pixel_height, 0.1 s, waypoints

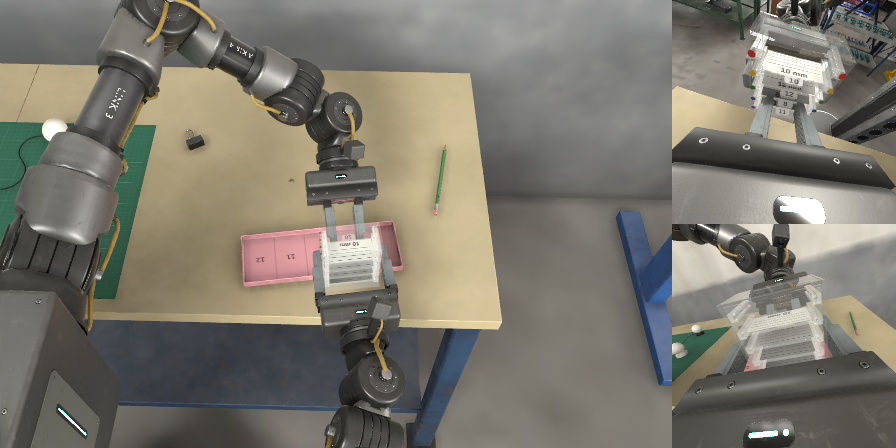R 26 860 521, -13 0 99, 99 0 13, 90. L 22 877 551, 11 42 -90, -99 0 -12, 30. Camera 1009, 0 83 56, 100 0 0

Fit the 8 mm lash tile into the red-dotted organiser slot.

R348255149500500500490 L346246132500500500470
